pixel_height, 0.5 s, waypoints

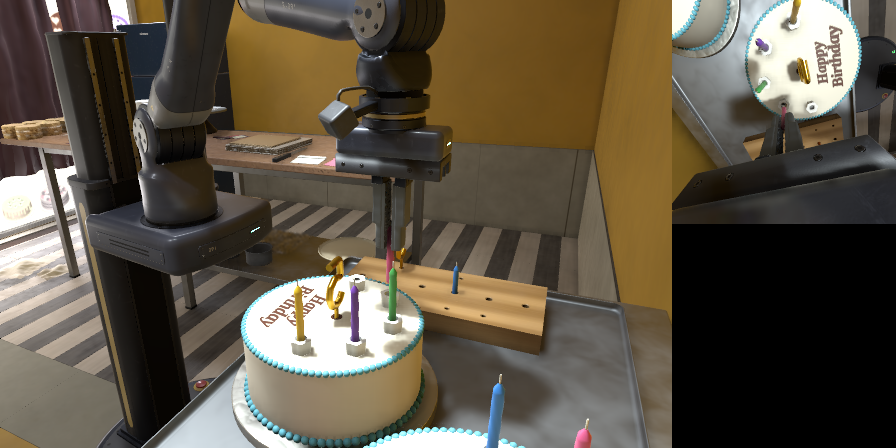R 55 192 474, -1 100 0, -90 -1 43, 7. Base. Camera 378, -1 35 94, 100 2 0

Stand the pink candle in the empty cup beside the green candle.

R390237184499500500498 B500500500
